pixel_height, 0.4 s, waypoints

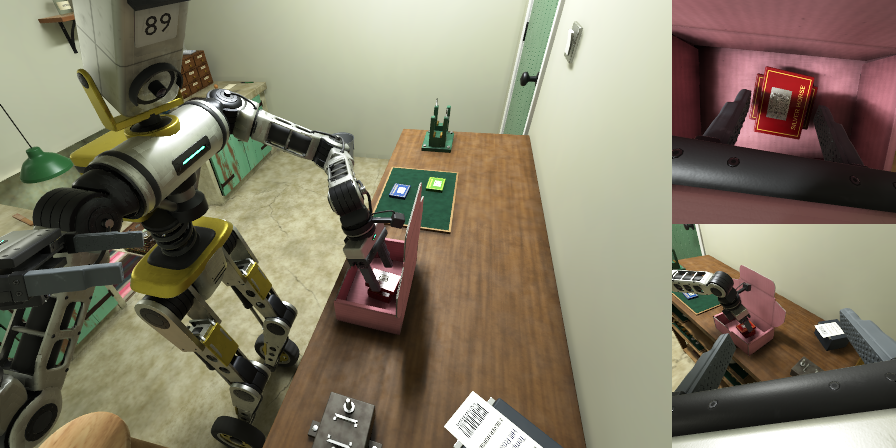R -270 250 280, 92 24 31, 38 -35 -86, 110. L 49 585 528, 32 93 -16, -46 0 -89, 67. Camera 639, -6 63 78, 100 9 0

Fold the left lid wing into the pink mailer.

R121253390 L380247114499509499496
